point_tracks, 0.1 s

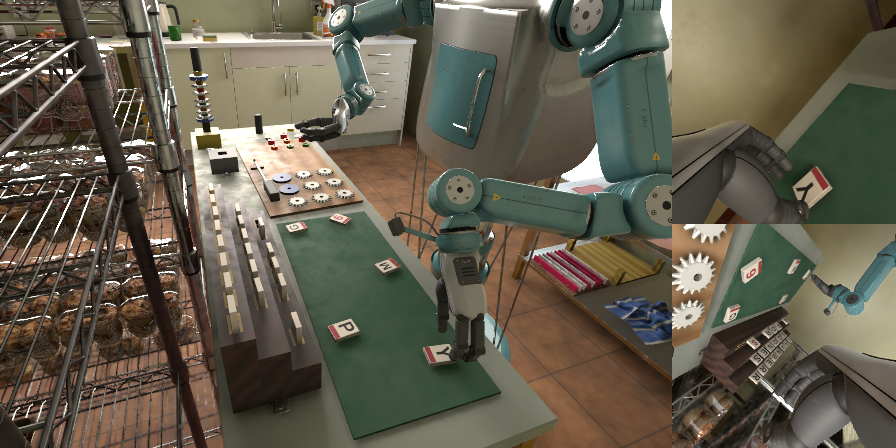R -79 -229 936, -93 23 -27, 36 57 -74, 35, tips 15 21 125, 21 71 125, 4 72 126. L 175 176 587, -3 85 52, -18 -51 84, 38, tips 15 -20 124, 21 -73 126, 4 -73 126. Base. Camera 501, 3 -85 -53
0: (348.1, 121.5, 0.968)
1: (299.5, 125.0, 0.956)
2: (306.1, 133.8, 0.916)
3: (0.015, 0.021, 0.125)
4: (0.021, 0.071, 0.125)
5: (0.004, 0.072, 0.126)
10: (465.0, 276.4, 0.525)
11: (441.4, 323.6, 0.611)
12: (457.8, 352.7, 0.562)
13: (0.015, -0.020, 0.124)
14: (0.021, -0.073, 0.126)
15: (0.004, -0.073, 0.126)
base: (0.000, 0.000, 0.000)

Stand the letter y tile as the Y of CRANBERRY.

0: (348.1, 121.4, 0.968)
1: (299.4, 124.9, 0.956)
2: (306.1, 133.8, 0.915)
3: (0.015, 0.022, 0.125)
10: (464.5, 278.2, 0.527)
11: (441.0, 325.2, 0.613)
12: (457.3, 354.3, 0.564)
14: (0.021, -0.073, 0.125)
